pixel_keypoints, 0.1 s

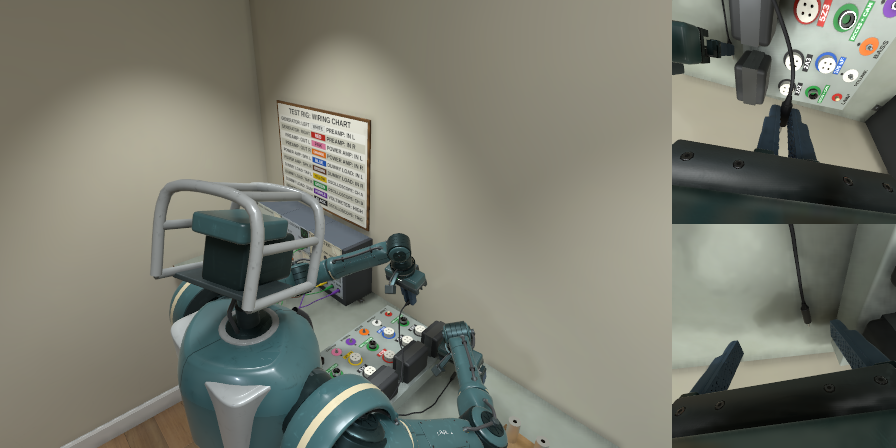R 368 426 1178, 28 69 66, -75 -28 61, 104. L 219 222 1203, 25 76 60, -68 -30 67, 11. Base. Camera 1779, -2 -90 -44

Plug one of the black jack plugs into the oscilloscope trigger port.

R622688502646734502606703502 L567568500570608497576612503 B500500500
